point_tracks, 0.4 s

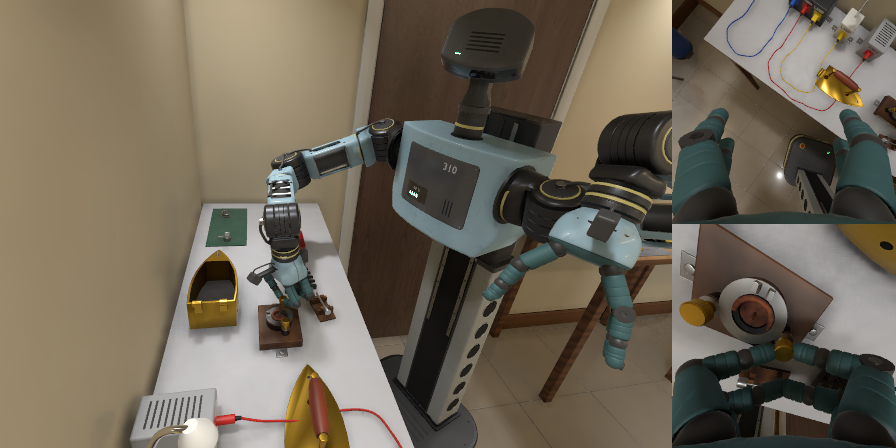R -106 178 817, 0 84 54, -66 -40 64, 10, tips 19 -13 107, 19 13 108, -19 4 102, -19 -5 103. L 252 112 415, -40 91 14, -73 -41 55, 112, tips 19 66 131, 19 -66 131, -19 -66 131, -19 66 131. Base. Camera 583, 10 -88 -46
0: (285.4, 258.9, 0.753)
1: (293.3, 303.3, 0.808)
2: (285.8, 296.2, 0.827)
3: (0.019, -0.013, 0.107)
4: (0.019, 0.013, 0.108)
5: (-0.019, 0.004, 0.102)
6: (-0.019, -0.005, 0.103)
10: (600.5, 225.6, 0.399)
11: (494.4, 289.2, 0.451)
12: (614.2, 351.7, 0.379)
13: (0.019, 0.066, 0.131)
14: (0.019, -0.066, 0.131)
15: (-0.019, -0.066, 0.131)
16: (-0.019, 0.066, 0.131)
base: (0.000, 0.000, 0.000)

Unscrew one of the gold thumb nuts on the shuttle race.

0: (283.3, 258.1, 0.753)
1: (285.8, 296.9, 0.824)
2: (277.1, 297.3, 0.819)
3: (0.019, 0.001, 0.097)
4: (0.019, -0.007, 0.090)
5: (-0.019, -0.006, 0.094)
6: (-0.019, 0.006, 0.093)
10: (600.4, 225.4, 0.399)
11: (494.4, 289.1, 0.452)
12: (614.2, 351.5, 0.379)
